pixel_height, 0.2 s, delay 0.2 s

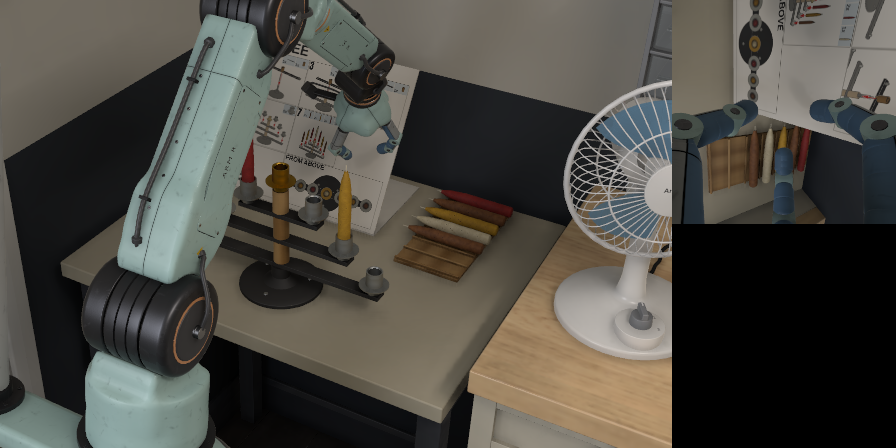R 65 854 1552, 5 85 52, 76 -37 54, 51, tips 0 -34 146, 29 17 147, -29 17 146. Base. Camera 1039, 1 55 83, 100 -2 0

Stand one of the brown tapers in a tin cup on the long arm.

R407176128472479491501i500500500m500500500 B500500500
